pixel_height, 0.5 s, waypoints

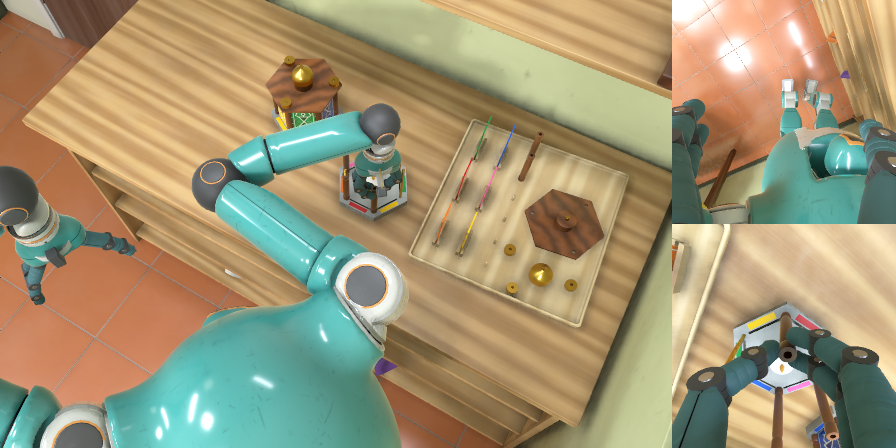R 47 1139 655, -1 100 2, -99 0 -12, 4, tips 0 -11 145, 12 10 147, -12 10 147. L -421 881 371, 0 100 0, 88 0 47, 126, tips 0 75 145, 12 -74 147, -12 -74 147. Base. Camera 1257, -3 89 45, 100 3 0

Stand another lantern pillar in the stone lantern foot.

R375189116500500500503t500497500i500502500m500502500 L081269376 B500500500
